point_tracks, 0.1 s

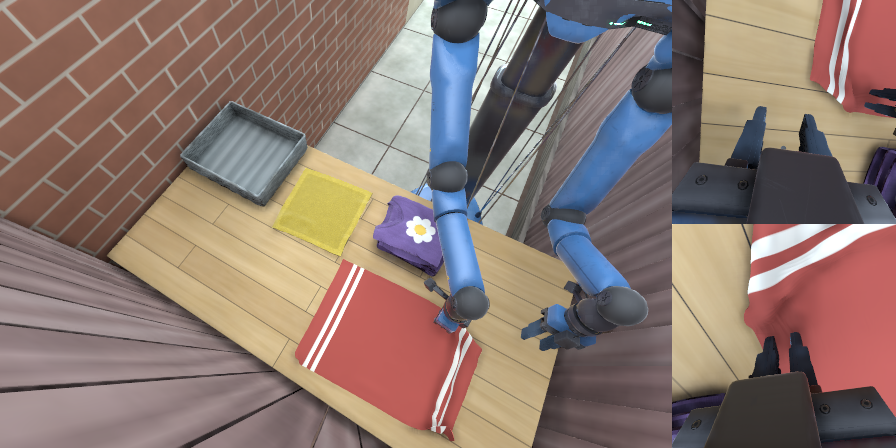R 308 271 904, 3 42 91, -61 73 -32, 16. L 499 287 782, -25 57 78, -85 -51 11, 40. Base. Camera 977, -3 -41 -91
0: (454.4, 309.6, 0.795)
1: (444.3, 311.4, 0.910)
2: (438.1, 321.6, 0.898)
10: (575.0, 322.0, 0.688)
11: (523.5, 331.1, 0.785)
12: (545.5, 344.3, 0.779)
base: (0.000, 0.000, 0.000)

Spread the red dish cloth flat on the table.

0: (456.6, 309.1, 0.790)
1: (449.4, 308.5, 0.907)
2: (436.6, 323.7, 0.890)
10: (577.1, 321.8, 0.688)
11: (525.4, 330.9, 0.785)
12: (547.4, 344.1, 0.778)
